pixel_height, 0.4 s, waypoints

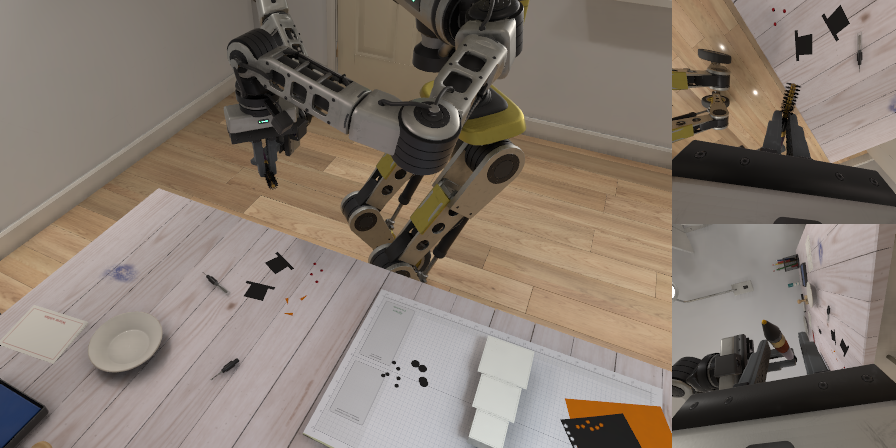R -153 530 799, -45 0 -89, -1 100 0, 40. L -127 526 735, 0 100 -1, -95 0 -32, 8. Camera 666, 0 67 74, 100 1 0

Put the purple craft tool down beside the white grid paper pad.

R261143136500500500499 L266167140500500500492
